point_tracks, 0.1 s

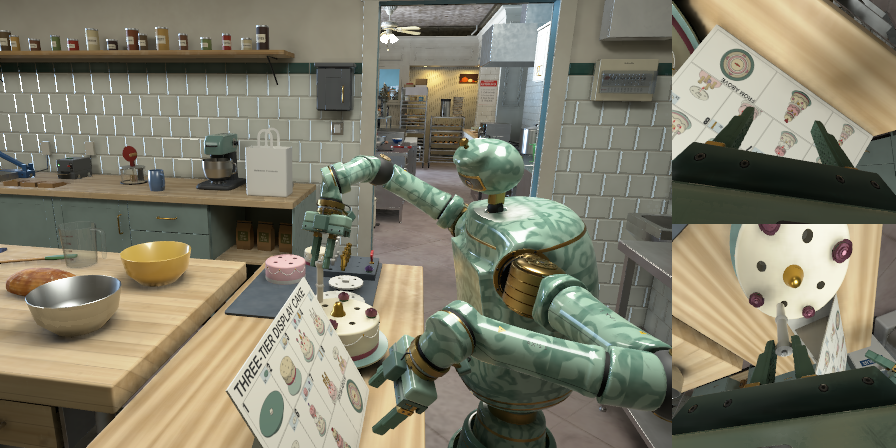R -39 95 1147, -18 98 -9, 90 12 -42, 22. L 73 308 808, -52 71 49, 1 57 -82, 80. Base. Camera 637, 1 -97 -26
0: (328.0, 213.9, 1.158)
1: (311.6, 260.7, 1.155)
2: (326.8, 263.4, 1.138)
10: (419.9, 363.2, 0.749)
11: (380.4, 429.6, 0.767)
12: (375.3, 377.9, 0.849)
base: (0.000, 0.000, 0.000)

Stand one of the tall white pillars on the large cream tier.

0: (327.3, 221.4, 1.142)
1: (314.4, 269.6, 1.134)
2: (321.8, 271.0, 1.126)
10: (419.9, 362.7, 0.750)
11: (380.4, 429.1, 0.767)
12: (375.3, 377.4, 0.849)
